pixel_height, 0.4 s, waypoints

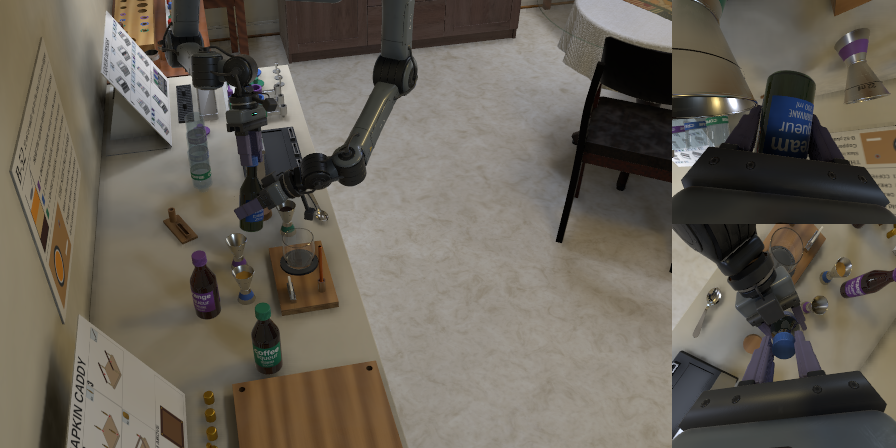R -227 1037 1550, 7 92 -38, -51 -29 -81, 31. L -248 1157 1515, -85 53 5, -24 -31 -92, 61. Base. Camera 1251, -2 62 78, 100 3 0

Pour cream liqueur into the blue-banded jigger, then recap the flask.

R250162204508505513489 L245207095500500500478 B500500500
